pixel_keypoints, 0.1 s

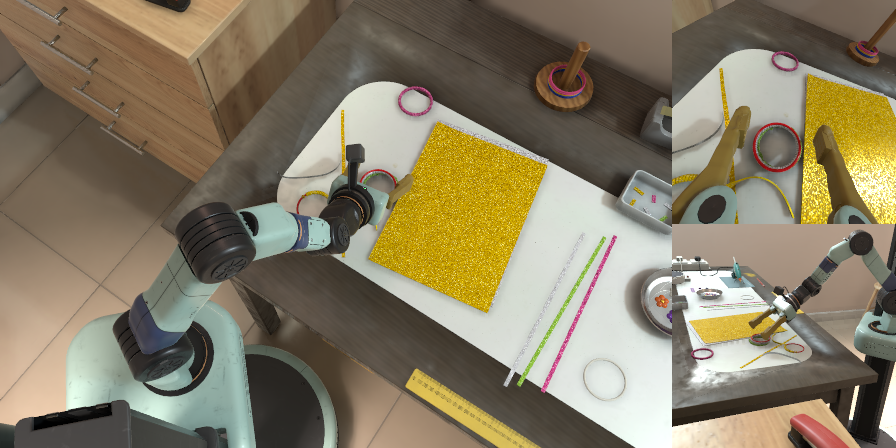R 74 -85 1023, 39 -46 80, 89 40 -21, 79. Camera 954, -3 -40 -92

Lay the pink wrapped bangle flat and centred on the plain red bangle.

R523433501525372499577407498
